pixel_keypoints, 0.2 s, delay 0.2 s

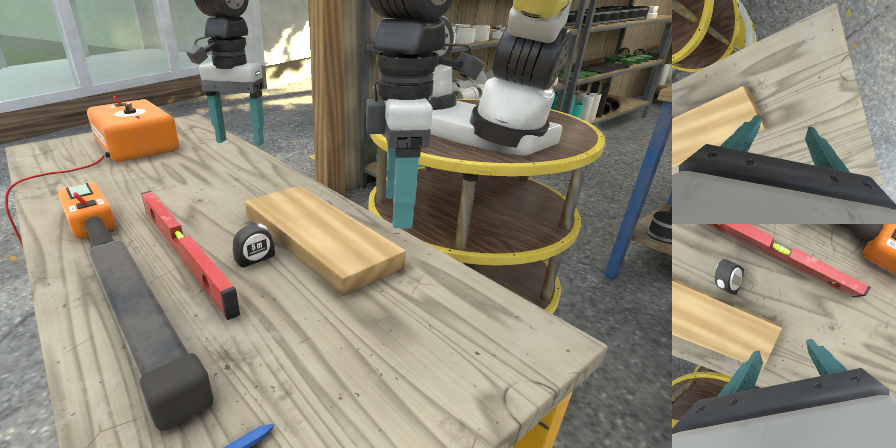R -199 -179 900, 2 87 49, -96 -13 26, 76. L 85 -28 587, 2 88 48, -1 48 -88, 76. Camera 453, -2 -87 -49

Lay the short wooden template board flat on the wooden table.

R408297536436381548392383519 L561362570550508572563463556
